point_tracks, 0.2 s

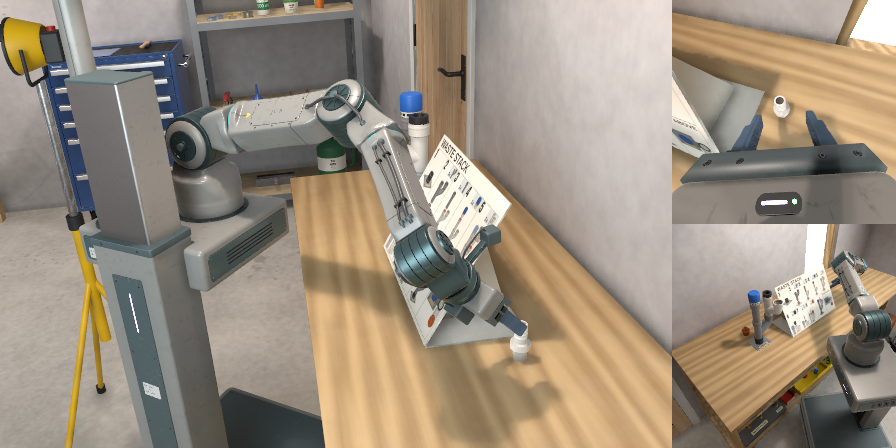R 271 152 1060, 65 48 59, 49 32 -81, 62. Camera 693, -7 -91 -41
0: (462.0, 285.6, 0.990)
1: (484.7, 305.9, 1.093)
2: (519.9, 328.1, 1.027)

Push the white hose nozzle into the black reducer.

0: (472.3, 293.3, 1.015)
1: (493.4, 312.5, 1.119)
2: (528.4, 334.6, 1.053)
